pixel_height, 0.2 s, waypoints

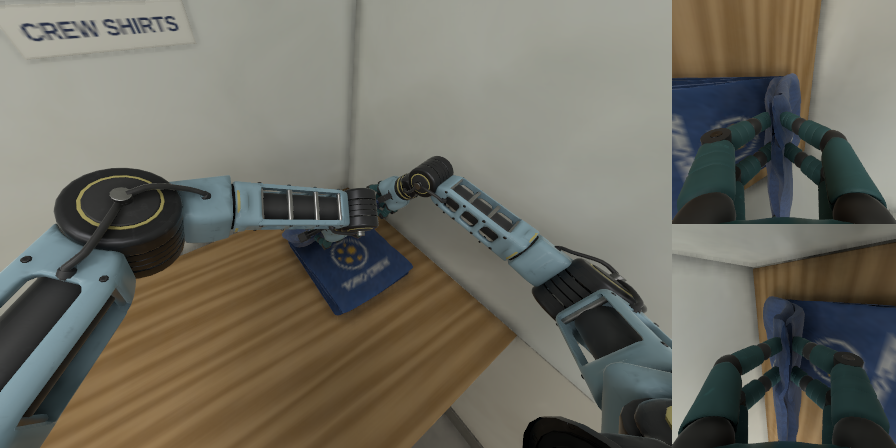R 114 451 533, -37 76 53, 43 65 -63, 4, tips 18 -7 129, 19 13 129, -19 12 129, -19 -8 128. L -41 451 429, -36 76 54, -43 -65 63, 4, tips 20 2 129, 19 -18 130, -19 -14 129, -19 6 128. Base. Camera 656, 0 71 70, 100 0 0

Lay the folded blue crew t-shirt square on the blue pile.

R378210185497500498496t501518490i500472484m500474485r500524485 L324237184497501498496t499481488i500531484m500526486r500477485 B500500500
